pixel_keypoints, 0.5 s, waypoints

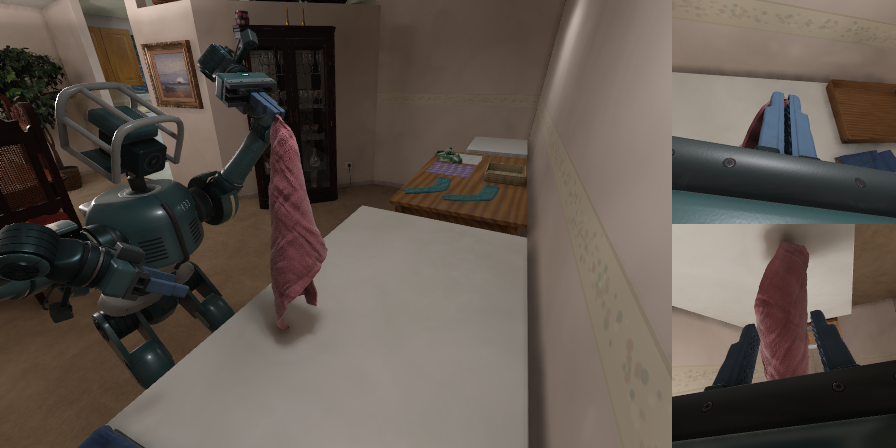R -302 113 561, 53 36 77, -74 -24 63, 50. L -116 -213 583, 69 64 -34, -65 35 -67, 3. Base. Camera 1422, -2 -89 -46

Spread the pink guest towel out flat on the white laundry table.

R278549550356577526347558528 L403287444445333467451331463 B500500500
